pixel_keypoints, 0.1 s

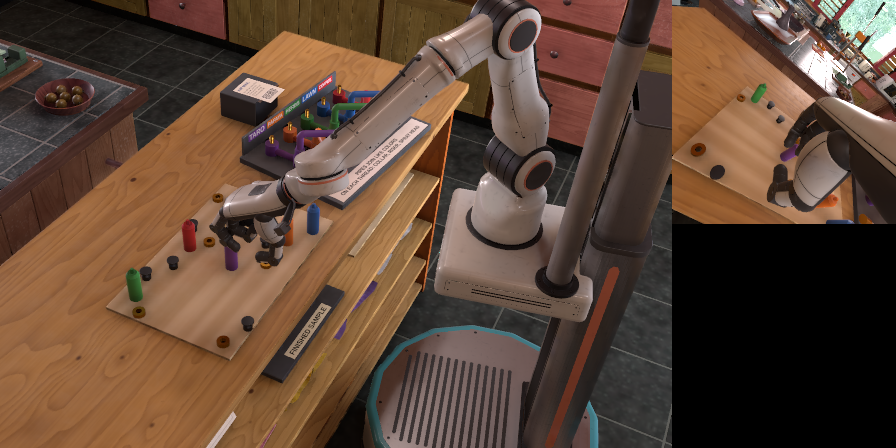R -173 62 1612, -8 73 68, -90 -35 27, 19, tips 24 37 154, 24 94 156, 9 62 104, -14 57 93, -30 55 84. Base. Camera 1234, 5 -75 -65

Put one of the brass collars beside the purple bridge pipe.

R400509478408581479392574477t500501500i500501500m500500501r500500501l501500501 B500500500
